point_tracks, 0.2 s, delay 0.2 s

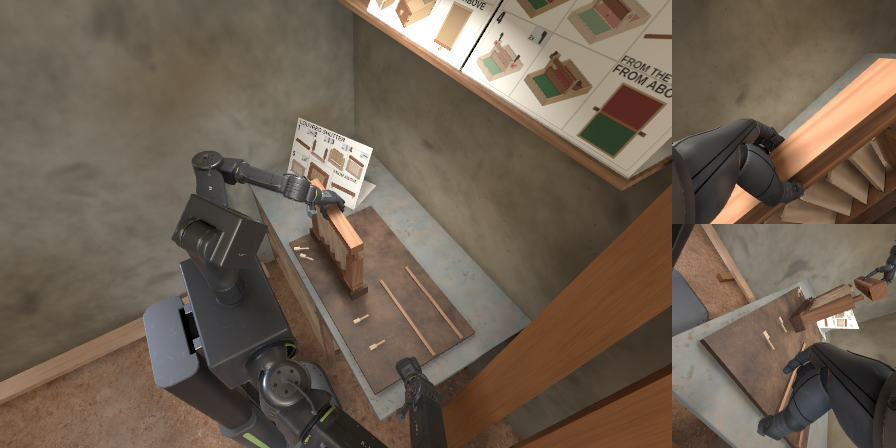R 222 455 1082, 36 47 81, -48 -65 59, 42, tips 12 2 105, 13 77 106, 5 36 62, -9 34 56, -18 33 50. L -9 -35 1240, 11 59 80, -87 44 -21, 40, tips 12 -14 104, 19 -66 105, 4 -67 106, -10 -67 102, -23 -74 92. Base. Camera 1278, -5 -62 -78
0: (400.1, 368.3, 0.985)
1: (415.0, 383.4, 1.063)
2: (402.6, 364.8, 1.100)
3: (0.012, 0.002, 0.105)
4: (0.013, 0.077, 0.106)
5: (0.005, 0.036, 0.062)
6: (-0.009, 0.034, 0.056)
7: (-0.018, 0.033, 0.050)
10: (327.9, 189.6, 1.144)
11: (324.7, 216.6, 1.233)
12: (339.8, 209.0, 1.246)
13: (0.012, -0.014, 0.104)
14: (0.019, -0.066, 0.105)
15: (0.004, -0.067, 0.106)
16: (-0.010, -0.067, 0.102)
17: (-0.023, -0.074, 0.092)
base: (0.000, 0.000, 0.000)

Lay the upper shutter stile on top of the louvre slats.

0: (400.1, 368.3, 0.985)
1: (414.9, 383.4, 1.063)
2: (402.5, 364.8, 1.100)
3: (0.012, 0.001, 0.105)
4: (0.013, 0.076, 0.106)
5: (0.005, 0.036, 0.061)
6: (-0.009, 0.034, 0.055)
7: (-0.017, 0.033, 0.050)
10: (328.1, 192.7, 1.156)
11: (326.5, 218.6, 1.246)
12: (337.7, 212.9, 1.256)
13: (0.015, -0.054, 0.089)
14: (0.018, -0.044, 0.100)
15: (0.004, -0.053, 0.102)
16: (-0.010, -0.061, 0.101)
